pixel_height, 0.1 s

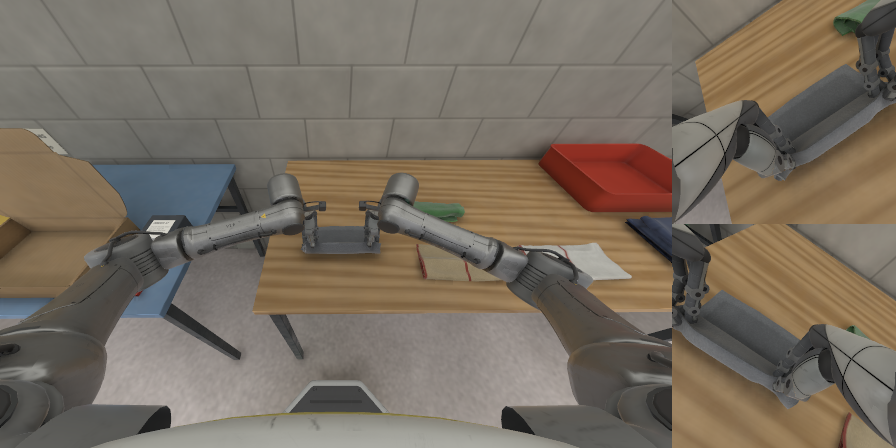R 107 583 439, -12 92 -37, -8 36 93, 1, tips 17 39 135, 24 56 136, 8 57 135, -11 51 129. L -73 583 438, 12 92 -36, -9 -36 -93, 2, tips 16 -37 136, 25 -53 135, 6 -57 135, -12 -47 129. Base. Head 0 49. Camera 644, 0 75 66, 100 0 0

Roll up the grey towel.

R368237064483498500499t505539481i496479489m498490495r500499500 L312237062482503501498t505460481i495520490m500512494r500500500 B500500500
